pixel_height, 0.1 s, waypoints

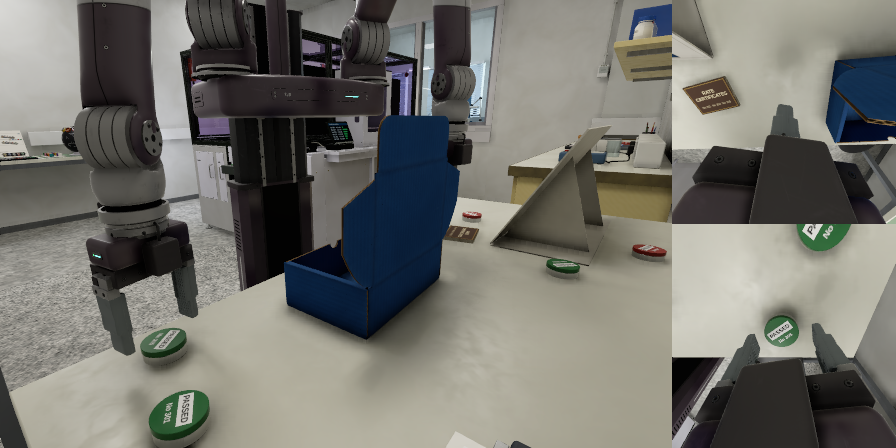R -226 235 378, 1 100 1, -49 1 -87, 76. L 221 157 701, 0 100 1, -81 0 -59, 0. Base. Camera 283, 0 28 96, 100 2 0

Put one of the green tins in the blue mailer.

R157324046499500501500 L443199125499499500501 B501500500
